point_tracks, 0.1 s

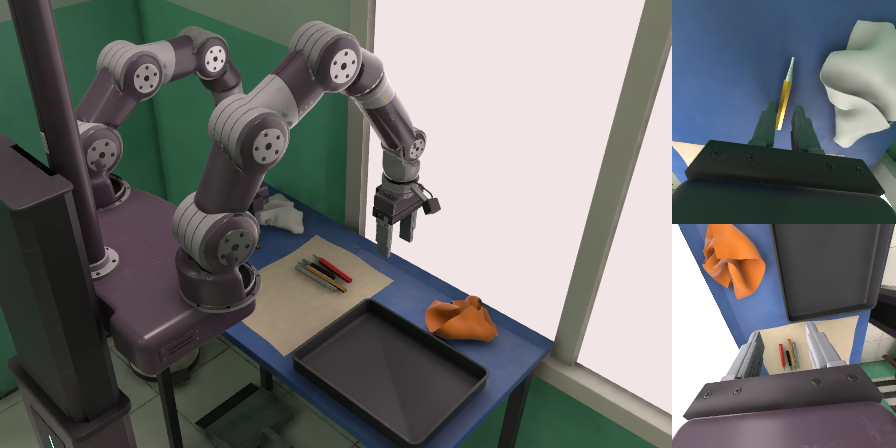R 117 35 1386, -2 82 57, -68 41 -61, 60. L -213 15 1724, -1 82 57, 75 -37 54, 24. Base. Camera 1041, 1 -82 -58
0: (398.5, 189.3, 1.318)
1: (406.7, 232.4, 1.410)
2: (381.1, 249.5, 1.362)
10: (245.3, 187.7, 1.655)
11: (255.7, 225.9, 1.736)
12: (240.8, 232.6, 1.712)
base: (0.000, 0.000, 0.000)

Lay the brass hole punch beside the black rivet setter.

0: (398.4, 189.2, 1.318)
1: (406.7, 232.4, 1.411)
2: (381.0, 249.4, 1.362)
10: (244.0, 191.4, 1.666)
11: (254.4, 228.9, 1.747)
12: (239.6, 235.7, 1.723)
